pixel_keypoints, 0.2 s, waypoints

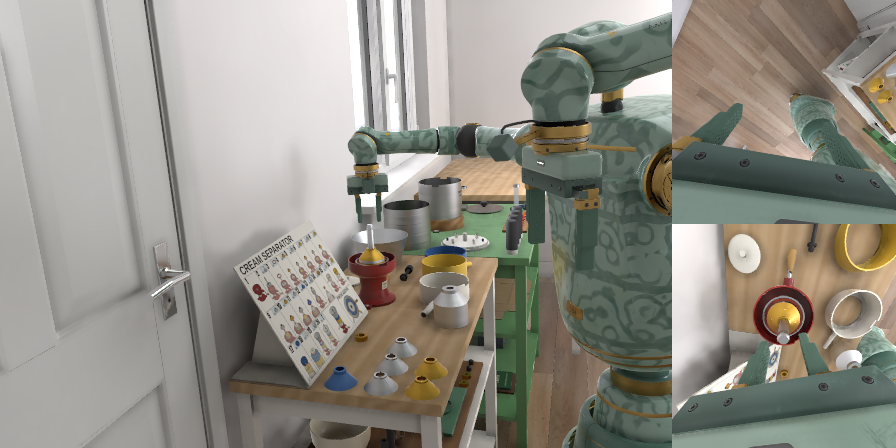R 93 -17 1786, 7 97 23, 100 -8 2, 42. L 277 27 794, 8 97 24, -16 -22 96, 110. Base. Camera 662, -8 -97 -24

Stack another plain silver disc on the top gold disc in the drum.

R530427489522493489544490489 L721388500 B500500500
